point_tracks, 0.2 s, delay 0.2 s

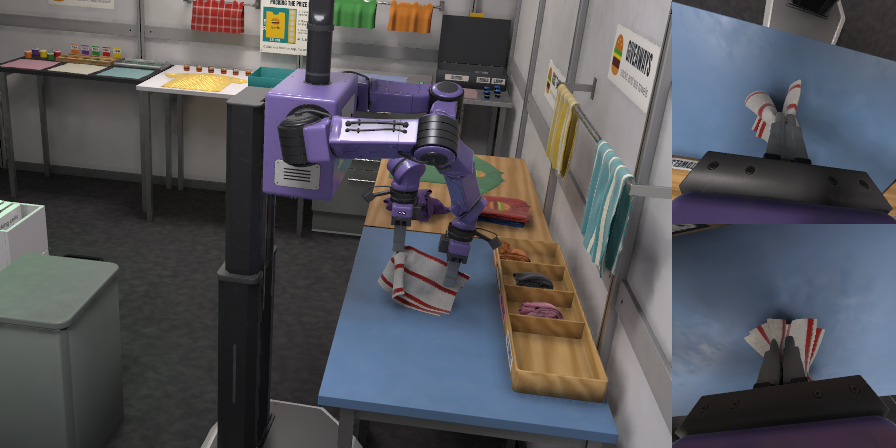R 288 144 1954, -17 91 38, -10 37 -93, 7. L 158 55 1931, -6 93 37, 10 -37 92, 2. Base. Camera 1709, 6 -93 -37
0: (458.8, 237.1, 1.908)
1: (447.8, 277.3, 1.966)
2: (448.2, 281.9, 1.941)
10: (401.9, 200.3, 1.886)
11: (397.7, 243.1, 1.941)
12: (397.5, 246.6, 1.921)
base: (0.000, 0.000, 0.000)

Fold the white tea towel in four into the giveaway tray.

0: (460.5, 220.2, 1.891)
1: (453.2, 262.1, 1.947)
2: (453.7, 266.2, 1.924)
10: (403.0, 192.4, 1.879)
11: (398.6, 235.6, 1.934)
12: (398.4, 239.1, 1.913)
base: (0.000, 0.000, -0.001)
